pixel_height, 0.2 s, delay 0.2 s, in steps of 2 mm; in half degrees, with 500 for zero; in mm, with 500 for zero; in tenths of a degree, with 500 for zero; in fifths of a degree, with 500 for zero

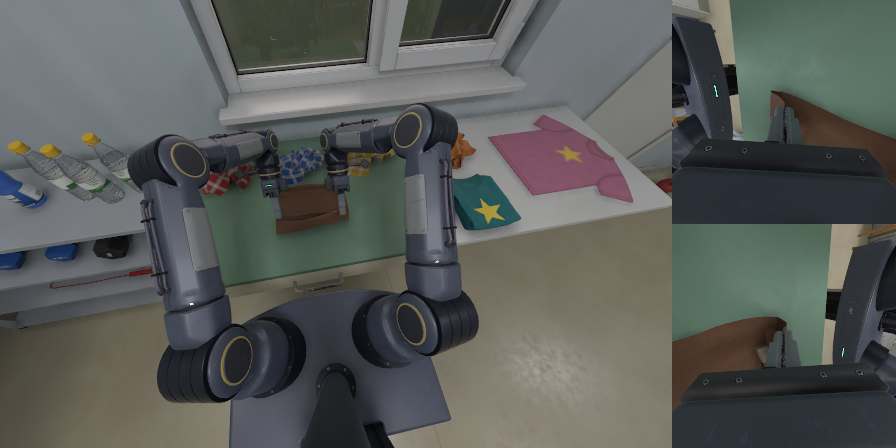R 21 628 408, 12 77 -63, 14 -64 -75, 2. L -189 626 392, 11 77 -63, -14 64 75, 2. Base. Head -10 60. Camera 1432, 0 87 49, 100 0 0

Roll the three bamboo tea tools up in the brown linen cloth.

R341210401498500500501 L278213401499500500501 B500500500
